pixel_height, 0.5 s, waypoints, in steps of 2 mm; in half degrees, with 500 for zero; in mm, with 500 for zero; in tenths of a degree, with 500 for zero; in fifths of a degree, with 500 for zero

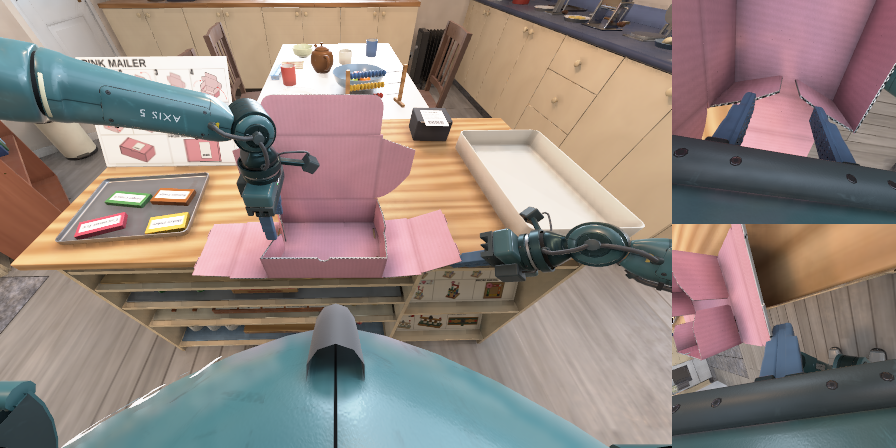R 250 438 290, -60 73 34, 77 64 -1, 0. L -129 385 355, -2 100 0, -2 0 -100, 61. Base. Head 0 48. Camera 1273, 0 74 67, 100 0 0

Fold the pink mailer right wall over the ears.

R431229457500499493521 L273224439498500501501 B500500500
